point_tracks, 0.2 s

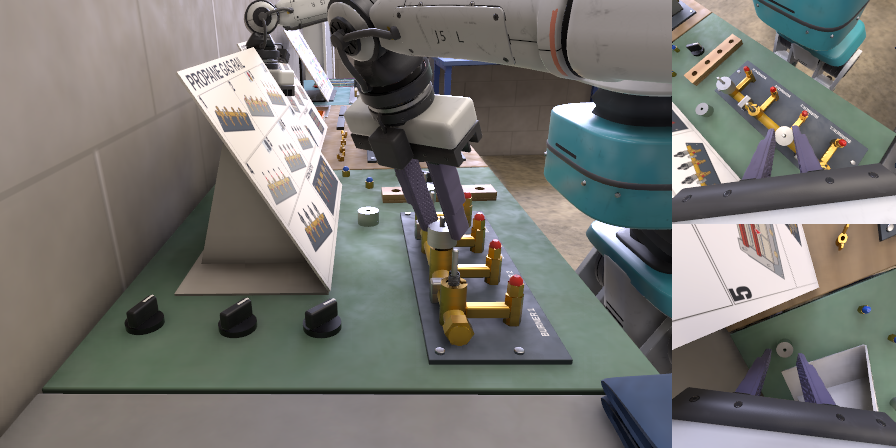R -150 -141 1062, -3 96 28, 85 18 -50, 47. L 125 -2 612, 36 68 64, 72 23 -66, 31. Base. Camera 316, -3 -93 -37
0: (260.5, 92.8, 1.028)
1: (248.4, 151.9, 1.079)
2: (274.0, 155.4, 1.045)
10: (414.3, 140.8, 0.536)
11: (460.6, 226.1, 0.596)
12: (423.6, 216.0, 0.629)
base: (0.000, 0.000, 0.000)

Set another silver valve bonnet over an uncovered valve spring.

0: (260.5, 92.7, 1.028)
1: (248.4, 151.9, 1.079)
2: (273.9, 155.4, 1.045)
10: (414.0, 142.8, 0.537)
11: (448.6, 224.6, 0.606)
12: (434.1, 220.6, 0.620)
